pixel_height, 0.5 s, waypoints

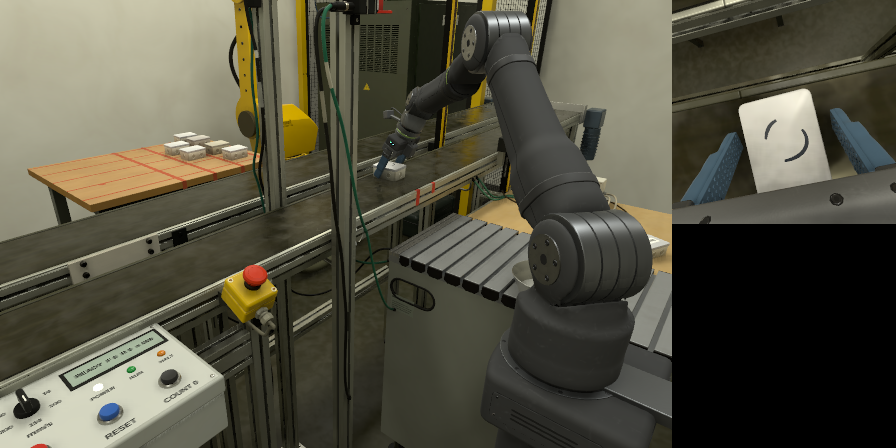R 152 403 1301, -34 90 28, 64 0 77, 89. Camera 561, 0 41 91, 100 0 0

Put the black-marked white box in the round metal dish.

R387168158500500500437
